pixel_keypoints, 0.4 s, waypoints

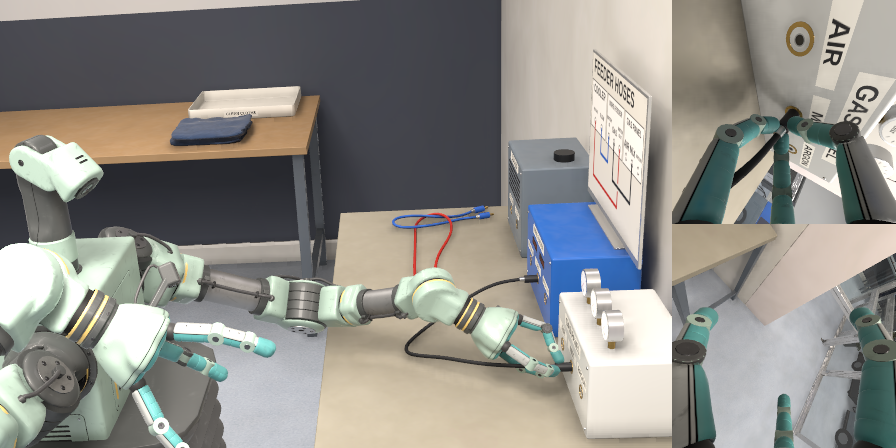R -124 186 1006, 82 52 24, 21 12 -97, 142, tips 0 -82 147, 71 41 147, -71 41 147. L 373 243 1567, 86 50 -11, 51 -84 17, 8, tips 0 13 144, 10 -8 146, -7 -8 145. Base. Camera 880, -6 -93 -36

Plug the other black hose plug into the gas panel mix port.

R297672500384721500399786500 L653657501717702501711718502t500496497i490508492m507508494 B501500500
